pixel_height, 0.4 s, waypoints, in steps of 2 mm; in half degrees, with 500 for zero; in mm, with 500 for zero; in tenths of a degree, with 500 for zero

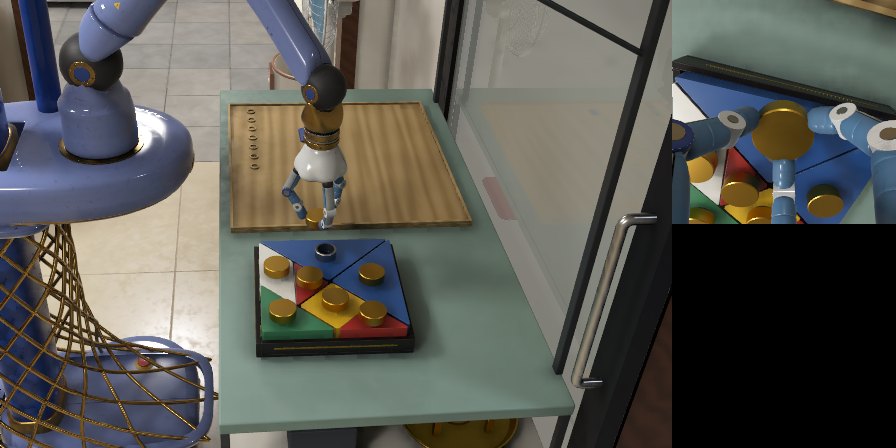R 9 848 1225, 0 100 0, 98 0 -18, 38, tips 0 -28 146, 23 14 145, -23 13 145. Base. Camera 1796, 3 58 82, 100 -5 0

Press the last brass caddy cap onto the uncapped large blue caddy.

R325227476500500500485t500524489i472483482m528484483
